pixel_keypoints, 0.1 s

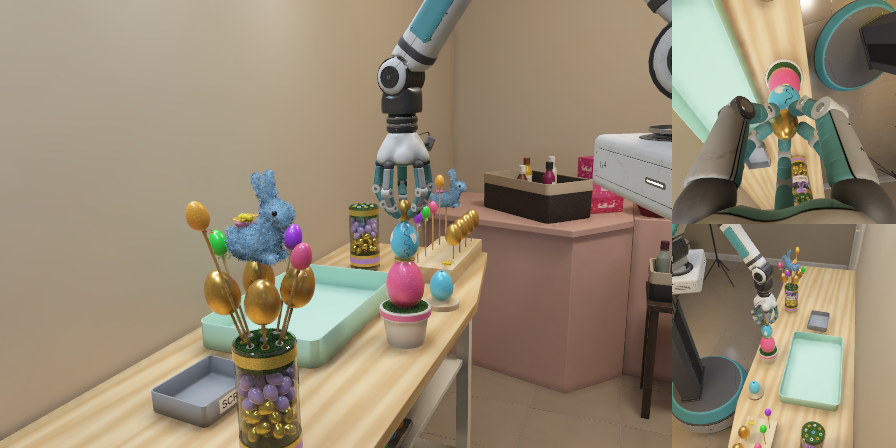R 133 -31 1144, 4 97 22, -7 23 -97, 31, tips 0 -22 147, 23 -8 147, 14 20 147, -13 20 147, -22 -7 147. Base. Camera 507, -4 -97 -22

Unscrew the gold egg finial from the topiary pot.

R565385501570473503564481497t500493499i506499499m504505499r496505499l494499499
